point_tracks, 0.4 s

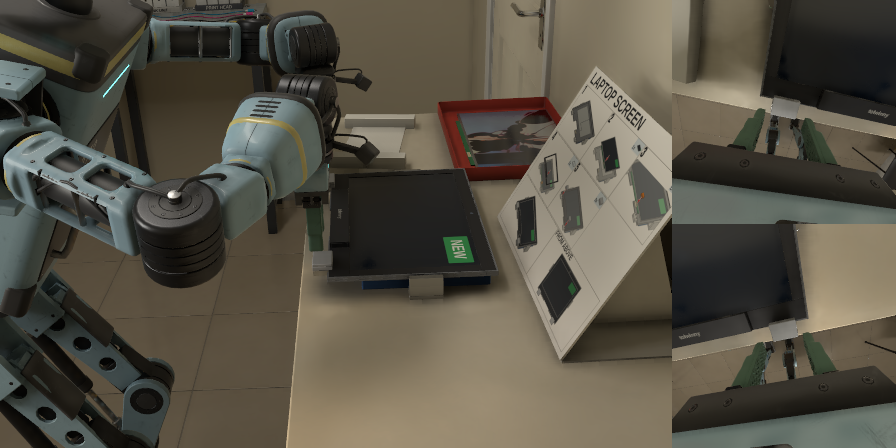R -29 14 1234, 6 89 45, -1 45 -89, 52. L -25 -120 1503, 7 89 44, -1 44 -90, 52. Base. Camera 657, -5 -89 -45
0: (310.0, 157.9, 1.180)
1: (316.2, 221.3, 1.266)
2: (314.9, 243.6, 1.202)
10: (316.0, 93.9, 1.450)
11: (320.7, 164.8, 1.471)
12: (321.5, 150.2, 1.535)
base: (0.000, 0.000, 0.000)

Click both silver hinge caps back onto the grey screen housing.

0: (276.4, 121.7, 1.155)
1: (285.0, 188.9, 1.241)
2: (281.8, 209.8, 1.177)
10: (288.5, 63.9, 1.427)
11: (293.6, 136.4, 1.448)
12: (295.6, 122.7, 1.513)
